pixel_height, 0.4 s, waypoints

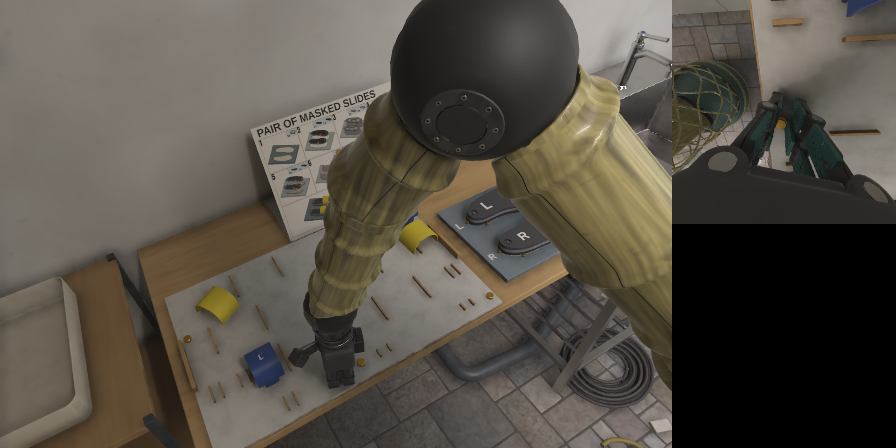R -48 822 398, 0 100 -1, -16 1 99, 15. Base. Camera 853, -5 71 70, 100 7 0

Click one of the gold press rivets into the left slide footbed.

R348350072500500500496 B500500500
